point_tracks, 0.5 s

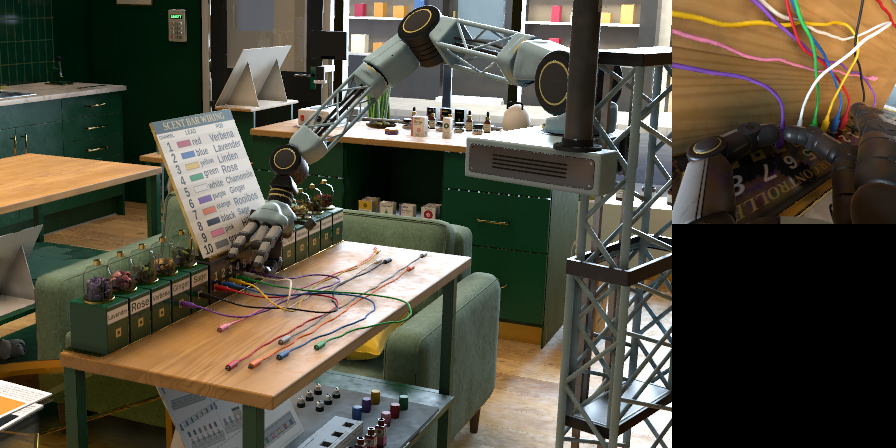R -177 115 2424, -23 93 -30, -27 -36 -90, 3, tips 0 -17 158, 30 95 176, 0 9 161, -30 109 169. Base. Camera 1569, 2 -98 -22
0: (272.3, 224.4, 2.460)
1: (261.3, 273.3, 2.434)
2: (258.1, 270.3, 2.414)
3: (0.000, -0.017, 0.158)
4: (0.030, 0.095, 0.176)
5: (0.000, 0.009, 0.161)
6: (-0.030, 0.109, 0.169)
base: (0.000, 0.000, 0.000)

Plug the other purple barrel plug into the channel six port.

0: (270.5, 223.8, 2.461)
1: (259.4, 272.6, 2.435)
2: (256.2, 269.9, 2.417)
3: (0.000, 0.000, 0.147)
4: (0.030, 0.094, 0.177)
5: (0.000, -0.016, 0.142)
6: (-0.030, 0.102, 0.173)
